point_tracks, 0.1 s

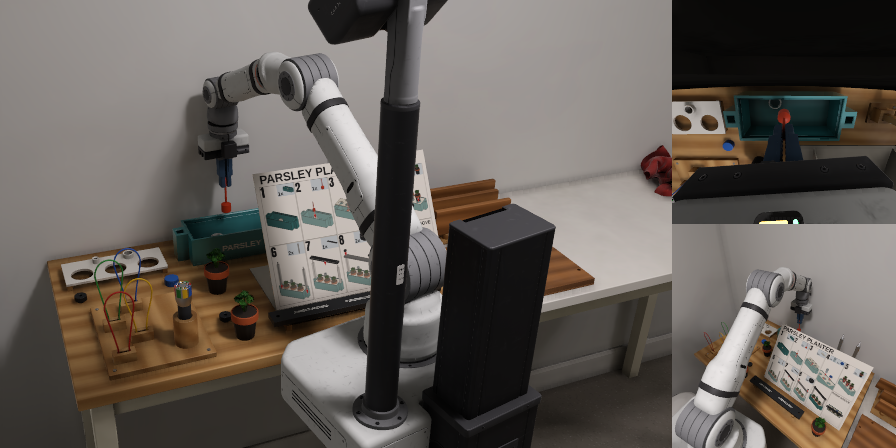R -266 -102 1934, -3 88 47, 88 -20 43, 4. Base. Camera 984, 3 -89 -46
0: (222.2, 133.6, 1.878)
1: (219.5, 181.2, 1.929)
2: (228.7, 179.5, 1.939)
base: (0.000, 0.000, 0.000)

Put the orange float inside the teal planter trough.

0: (212.2, 147.6, 1.889)
1: (210.3, 194.2, 1.941)
2: (218.4, 193.0, 1.949)
